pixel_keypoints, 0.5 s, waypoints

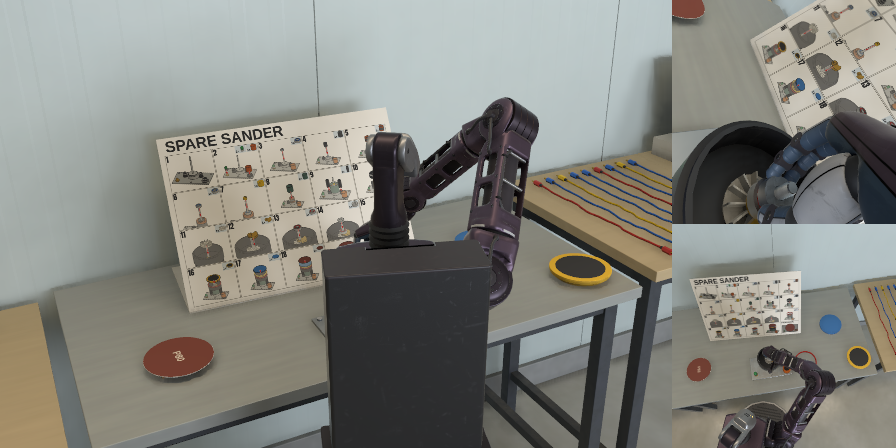R 74 83 1736, 4 91 42, -86 -18 47, 18, tips 12 24 104, 20 53 105, 5 55 105, -8 34 49, -18 34 44. Base. Camera 952, -4 -91 -42

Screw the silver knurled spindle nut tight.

R531480500534557500531550501t503517495i498491497m500491497r499500499l500501499 B500500500
